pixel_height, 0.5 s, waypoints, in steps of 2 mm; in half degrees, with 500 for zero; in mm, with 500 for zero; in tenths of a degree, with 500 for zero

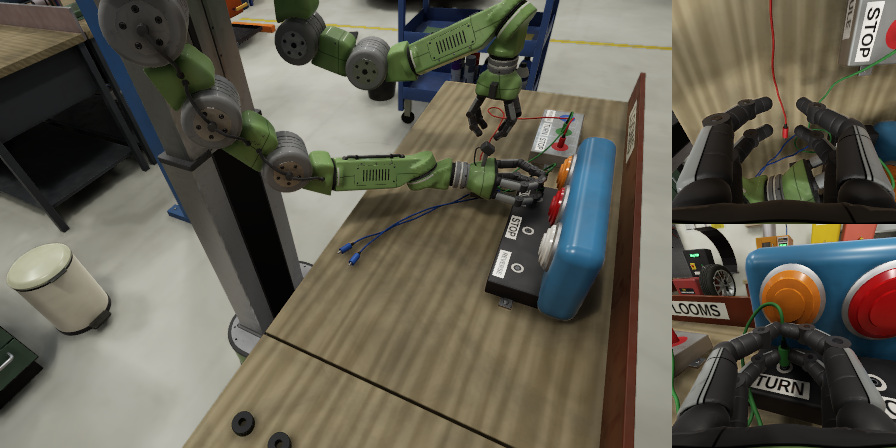R 374 575 674, 97 7 -25, -25 0 -97, 0, tips 19 -8 144, 18 3 141, -18 11 144, -18 -11 144. L 319 547 861, 0 100 0, 84 0 -55, 26, tips 19 21 147, 18 -21 146, -18 -21 146, -18 21 146. Base. Camera 1513, -7 69 72, 99 11 0

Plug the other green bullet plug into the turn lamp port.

R537190460500500500500t500525485i500469477m500461473r500540473 Lt500501499i500499500m500500500r500500500 B500500500
